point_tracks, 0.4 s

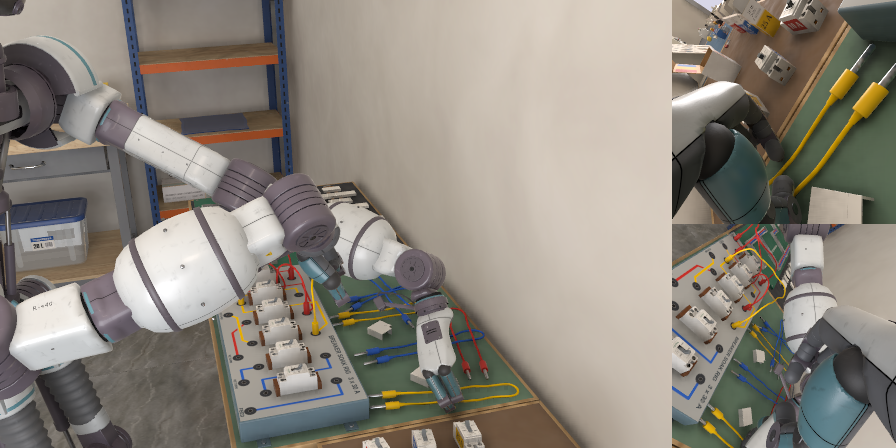R 7 111 1200, 45 75 48, -20 -44 88, 12, tips 24 36 133, 26 81 135, 8 55 93. L 219 334 1370, 37 88 30, 7 -35 93, 8, tips 24 -38 133, 26 -79 135, 9 -54 93. Base. Camera 843, -4 -92 -38
0: (305.1, 236.4, 1.143)
1: (341.2, 295.1, 1.186)
2: (337.3, 285.3, 1.214)
3: (0.024, 0.036, 0.133)
4: (0.026, 0.081, 0.135)
5: (0.008, 0.055, 0.093)
10: (429.5, 347.3, 1.334)
11: (450.0, 395.1, 1.384)
12: (451.3, 403.8, 1.357)
13: (0.024, -0.038, 0.133)
14: (0.026, -0.079, 0.135)
15: (0.009, -0.054, 0.093)
base: (0.000, 0.000, 0.000)

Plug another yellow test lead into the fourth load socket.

0: (305.5, 237.1, 1.143)
1: (341.5, 295.8, 1.187)
2: (337.6, 285.9, 1.214)
3: (0.023, 0.036, 0.133)
4: (0.025, 0.081, 0.135)
10: (429.6, 348.7, 1.335)
11: (450.0, 396.4, 1.385)
12: (451.2, 405.2, 1.358)
14: (0.026, -0.078, 0.135)
